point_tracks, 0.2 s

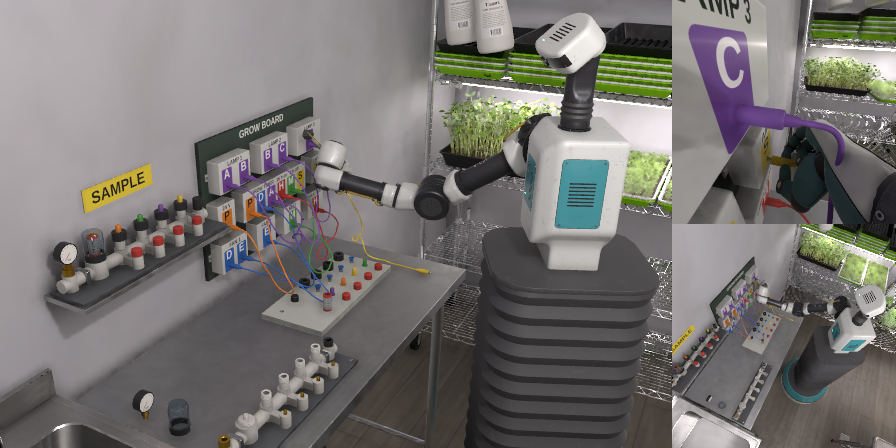R -34 -138 2196, -39 56 73, 60 -45 66, 0, tips 14 35 106, 19 56 108, 6 45 62, -10 44 56, -22 42 51. Base. Camera 975, 0 -92 -40
0: (339.3, 153.2, 2.109)
1: (321.9, 179.3, 2.190)
2: (325.9, 176.6, 2.203)
3: (0.014, 0.035, 0.106)
4: (0.019, 0.056, 0.108)
5: (0.006, 0.045, 0.062)
6: (-0.010, 0.044, 0.056)
7: (-0.022, 0.042, 0.051)
base: (0.000, 0.000, 0.000)

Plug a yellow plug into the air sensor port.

0: (338.2, 152.2, 2.107)
1: (320.5, 178.1, 2.188)
2: (324.5, 175.5, 2.201)
3: (0.019, 0.058, 0.092)
4: (0.024, 0.032, 0.088)
6: (-0.010, 0.043, 0.055)
